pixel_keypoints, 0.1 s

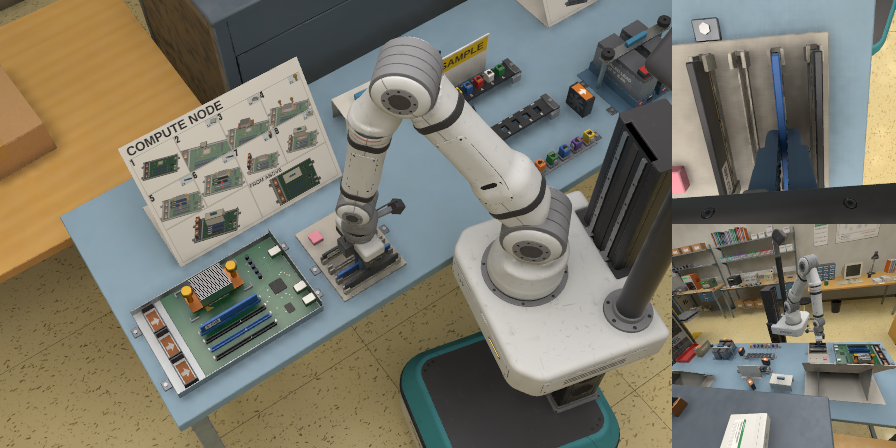R 55 79 1752, 7 54 84, 55 69 -48, 5. Base. Camera 1558, -6 -54 -84

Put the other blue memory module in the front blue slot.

R522507497522547497527557498 B500500500
